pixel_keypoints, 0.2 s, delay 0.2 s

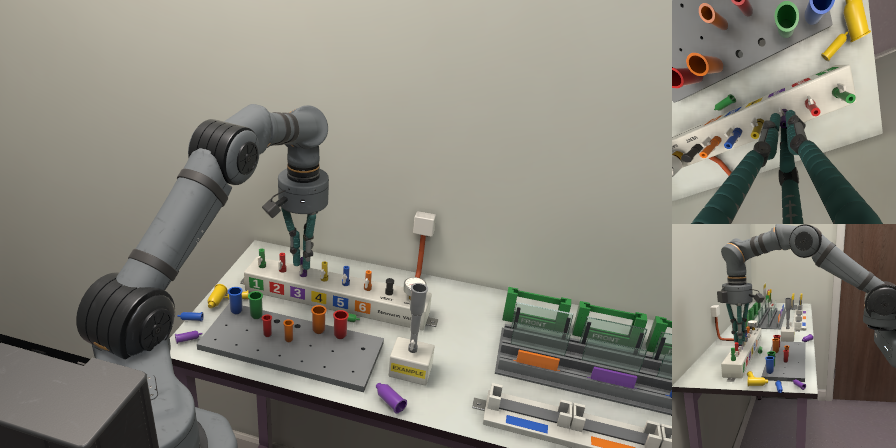R -69 77 1325, -3 87 50, -100 -2 -2, 11. Base. Camera 1641, 2 -87 -50

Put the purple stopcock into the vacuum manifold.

R467480501477554501457553500
